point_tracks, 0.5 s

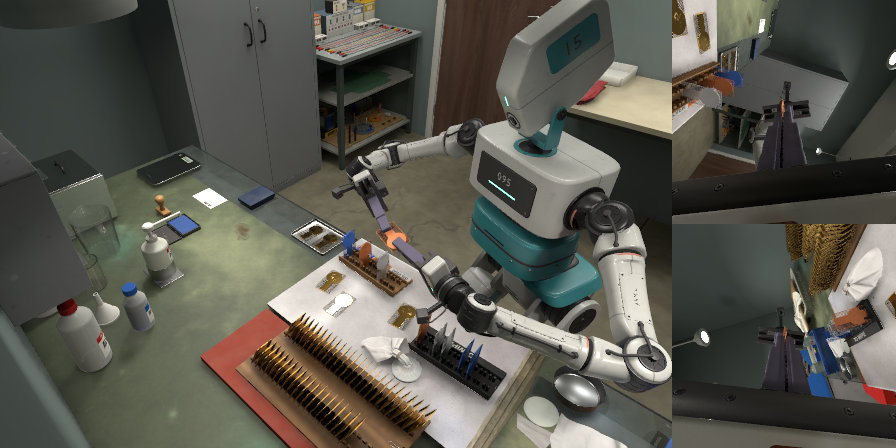R 124 11 1133, 22 65 -73, 41 61 67, 1. L 150 49 1084, -48 -48 73, -41 -61 -67, 1. Base. Camera 942, -3 -80 -60
0: (371.8, 197.9, 1.221)
1: (383.8, 225.0, 1.126)
2: (386.6, 230.1, 1.140)
10: (430.6, 272.2, 0.996)
11: (397.2, 241.0, 1.077)
12: (400.0, 246.2, 1.091)
base: (0.000, 0.000, 0.000)

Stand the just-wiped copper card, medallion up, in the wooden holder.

0: (371.7, 197.6, 1.220)
1: (382.6, 222.9, 1.121)
2: (387.5, 231.7, 1.145)
10: (430.7, 272.3, 0.996)
11: (397.3, 241.3, 1.077)
12: (400.0, 246.2, 1.091)
